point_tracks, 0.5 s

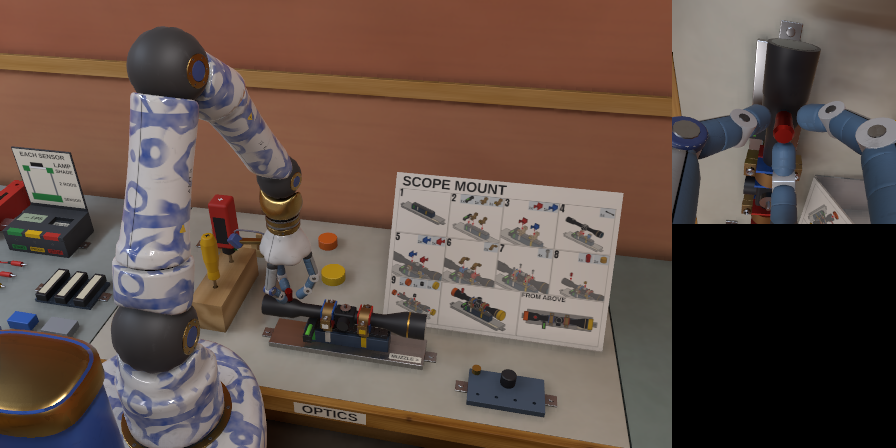R -88 126 1214, 3 82 57, 57 -48 66, 23, tips 0 -19 146, 17 10 146, -17 10 147. Base. Camera 915, -3 -82 -57
0: (283.8, 238.9, 1.145)
1: (281.1, 296.7, 1.200)
2: (295.3, 284.1, 1.229)
3: (0.000, -0.019, 0.146)
4: (0.017, 0.010, 0.146)
5: (-0.017, 0.010, 0.147)
base: (0.000, 0.000, 0.000)

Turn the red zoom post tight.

0: (284.9, 238.6, 1.145)
1: (293.1, 296.9, 1.198)
2: (284.8, 283.4, 1.230)
4: (0.017, 0.009, 0.147)
